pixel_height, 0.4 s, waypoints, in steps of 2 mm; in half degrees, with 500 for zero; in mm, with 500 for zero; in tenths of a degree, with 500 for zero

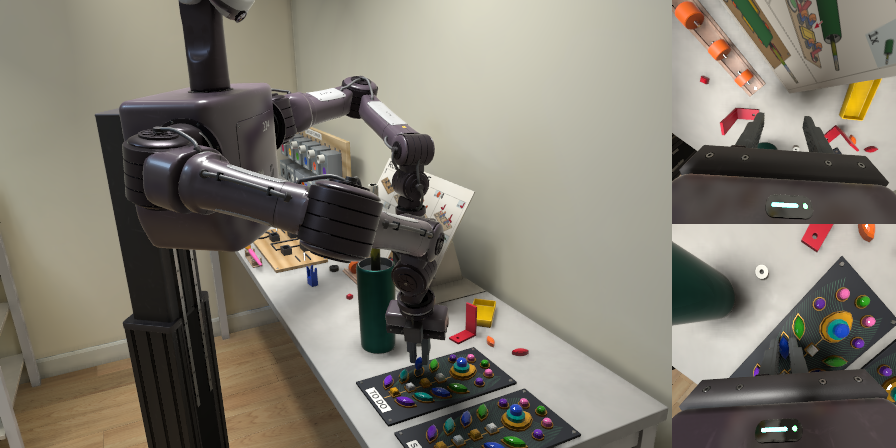R 133 618 941, 7 98 20, 94 0 -34, 13. L 151 542 1200, 0 100 0, 94 -1 -34, 55. Base. Camera 1460, -2 33 94, 100 5 0

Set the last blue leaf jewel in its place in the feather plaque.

R418362412500500500487 L410267459500498500500 B500500500
